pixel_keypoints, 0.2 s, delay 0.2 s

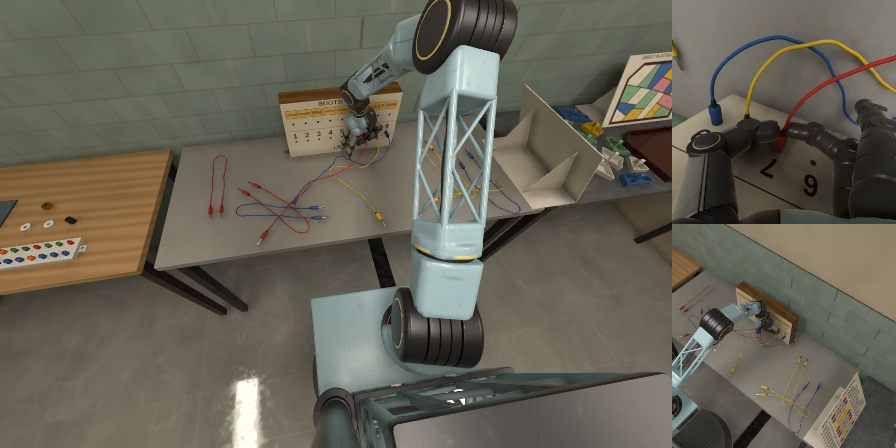R 132 -366 1061, 24 30 92, -90 42 9, 5, tips 0 -17 156, 30 100 174, 0 11 159, -30 102 173. Base. Camera 781, 0 -53 -85

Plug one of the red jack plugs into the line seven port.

R525347503530374503527376502t500513493i500495502m500478486r500498500 B500500500
